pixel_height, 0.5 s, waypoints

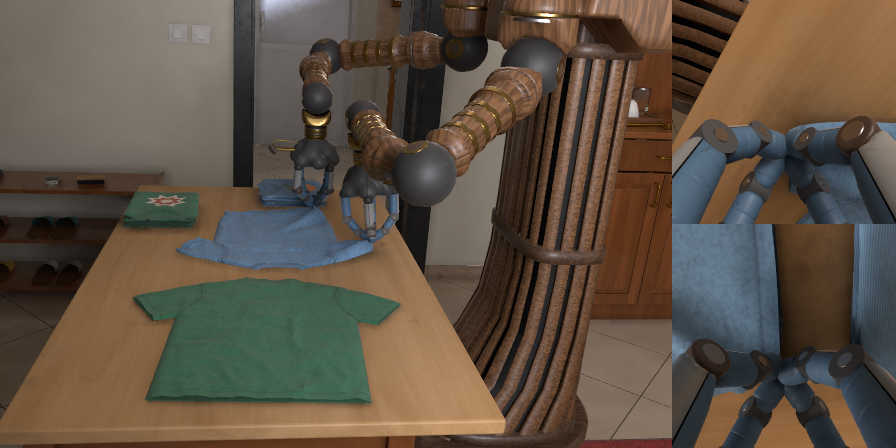R -34 546 1753, 0 100 5, 69 -3 72, 4, tips 0 -14 174, 7 -2 171, 0 10 173, -10 0 173. L 114 546 1508, 14 99 2, -7 3 -100, 2, tips 0 12 174, 9 1 172, 0 -9 173, -10 0 172. Base. Camera 584, 2 33 94, 100 -5 0

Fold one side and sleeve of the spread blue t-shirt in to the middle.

R311199044500500496496t500513492i483502488m500480487r518500487 L370223068500500501498t500487492i482499487m500520486r519500487 B500500500
